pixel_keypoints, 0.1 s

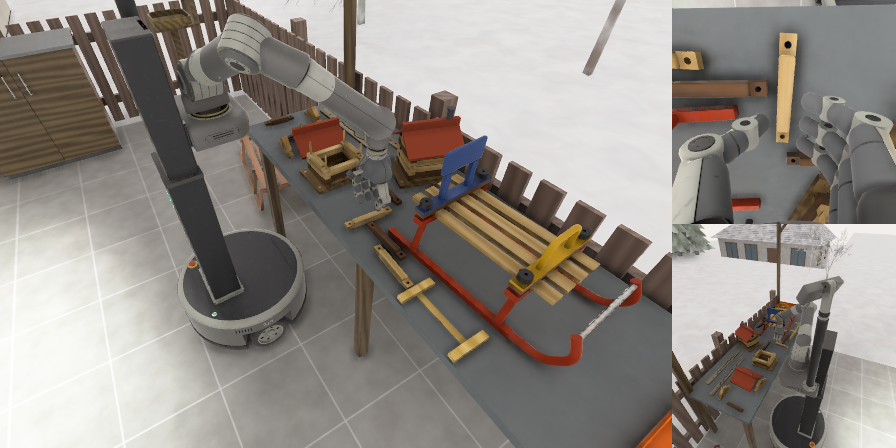R 123 -79 1199, 2 72 69, -46 -61 64, 35, tips 0 -30 175, 30 28 178, 0 29 178, -30 28 178. Base. Camera 867, -2 -72 -69

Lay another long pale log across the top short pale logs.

R537432522538480525533470516t500514496i500492498m500492498r500492498
